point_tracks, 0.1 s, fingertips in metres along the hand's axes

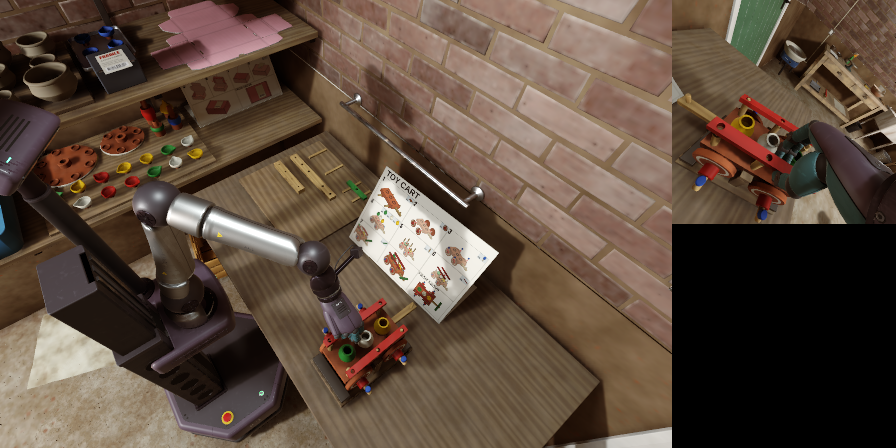R 32 261 886, 2 58 82, 59 65 -47, 14, tips 15 30 125, 24 59 125, 6 59 125, -10 43 56, -22 42 51. Base. Camera 1865, -1 -59 -81
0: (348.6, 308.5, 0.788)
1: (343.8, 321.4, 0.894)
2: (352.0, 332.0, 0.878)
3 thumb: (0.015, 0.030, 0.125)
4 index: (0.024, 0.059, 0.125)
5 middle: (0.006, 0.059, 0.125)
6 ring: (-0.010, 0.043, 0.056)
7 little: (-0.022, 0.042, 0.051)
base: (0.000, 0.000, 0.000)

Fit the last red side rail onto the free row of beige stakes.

0: (348.5, 309.4, 0.793)
1: (345.3, 324.2, 0.895)
2: (350.2, 330.6, 0.886)
3 thumb: (0.016, 0.041, 0.122)
4 index: (0.023, 0.054, 0.123)
5 middle: (0.006, 0.054, 0.123)
7 little: (-0.021, 0.042, 0.051)
